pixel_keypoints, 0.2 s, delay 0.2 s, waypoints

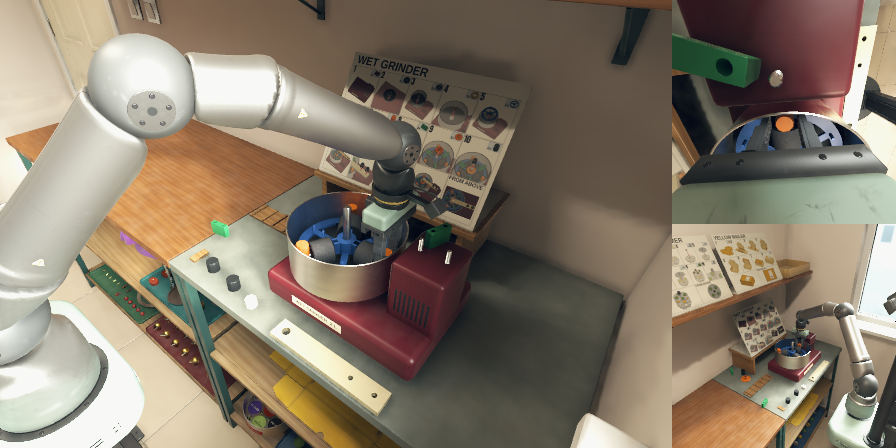R 96 55 749, 1 80 60, -63 47 -62, 37. Base. Camera 1494, 0 -80 -60

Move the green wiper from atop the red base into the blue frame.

R553425440559503442536520451 B500499500
